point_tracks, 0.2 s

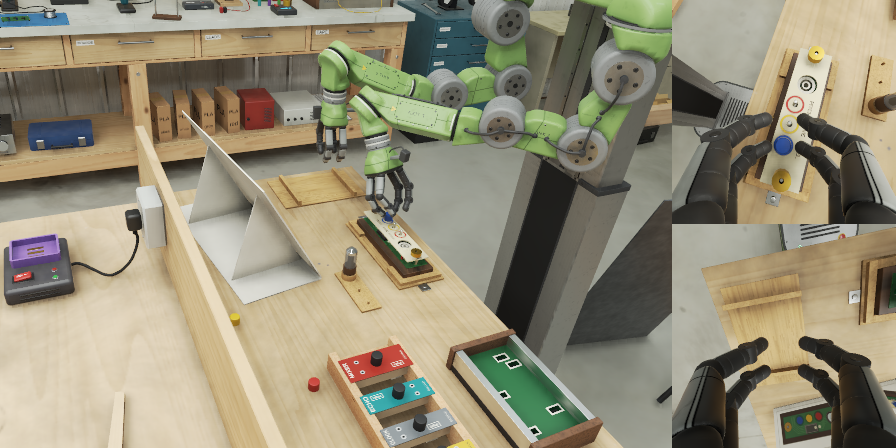R -16 -189 1596, -8 84 54, 28 54 -79, 33, tips 18 -24 146, 18 24 147, -18 24 147, -18 -24 147. L 140 -37 1443, 25 96 16, -77 30 -57, 26, tips 18 21 147, 18 -21 146, -18 -22 146, -18 22 147. Base. Camera 837, 8 -84 -54
0: (332.3, 110.2, 1.530)
1: (326.3, 147.9, 1.616)
2: (331.6, 156.7, 1.575)
3: (0.018, -0.024, 0.146)
4: (0.018, 0.024, 0.147)
5: (-0.018, 0.024, 0.147)
6: (-0.018, -0.024, 0.147)
10: (381.1, 159.4, 1.423)
11: (385.8, 210.4, 1.429)
12: (399.4, 205.0, 1.456)
13: (0.018, 0.021, 0.147)
14: (0.018, -0.021, 0.146)
15: (-0.018, -0.022, 0.146)
16: (-0.018, 0.022, 0.147)
base: (0.000, 0.000, 0.000)

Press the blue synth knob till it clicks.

0: (332.4, 110.1, 1.530)
1: (326.4, 147.9, 1.616)
2: (331.7, 156.7, 1.574)
3: (0.018, -0.025, 0.146)
6: (-0.018, -0.023, 0.147)
10: (381.5, 157.7, 1.420)
11: (386.3, 208.8, 1.426)
12: (400.0, 203.3, 1.453)
13: (0.018, 0.022, 0.147)
15: (-0.018, -0.021, 0.146)
16: (-0.018, 0.022, 0.146)
